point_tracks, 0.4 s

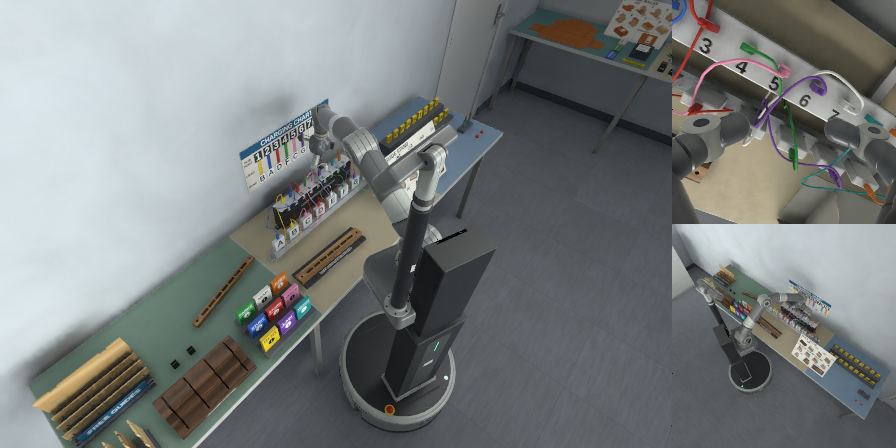R -85 -279 1819, -10 61 79, 25 -75 61, 61, tips 0 -40 161, 30 125 157, 0 44 163, -30 125 157. Base. Camera 1442, 0 -65 -76
0: (318.8, 144.3, 1.725)
1: (314.5, 169.6, 1.794)
2: (319.4, 158.3, 1.844)
3: (0.000, -0.040, 0.161)
4: (0.030, 0.125, 0.157)
5: (0.000, 0.044, 0.163)
6: (-0.030, 0.125, 0.157)
base: (0.000, 0.000, 0.000)

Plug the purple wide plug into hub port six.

0: (335.4, 138.4, 1.649)
1: (324.4, 160.4, 1.731)
2: (331.9, 150.8, 1.769)
3: (0.000, -0.039, 0.161)
5: (0.000, 0.037, 0.162)
6: (-0.030, 0.125, 0.158)
